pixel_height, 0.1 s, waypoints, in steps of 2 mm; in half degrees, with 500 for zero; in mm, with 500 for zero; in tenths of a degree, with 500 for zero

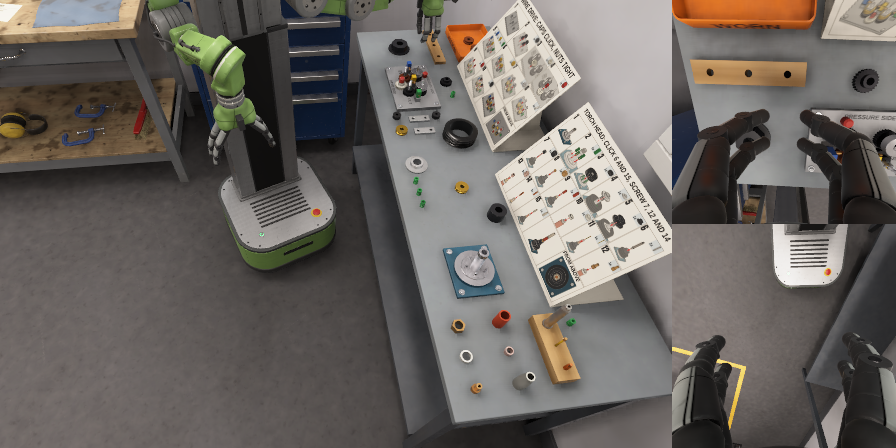R -219 796 757, 0 100 0, 89 0 45, 126, tips 18 -74 147, 18 74 147, -18 74 147, -18 -74 147. L 337 858 1365, 5 100 5, 12 4 -99, 33, tips 19 25 147, 18 -24 147, -18 -24 147, -18 24 147. Base. Camera 1761, 2 83 55, 100 -2 0

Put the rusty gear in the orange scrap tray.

R241146483500501500500i500500500m500500500 L418038450502500497499t500500500i500500500m500501500r500500500 B500500500
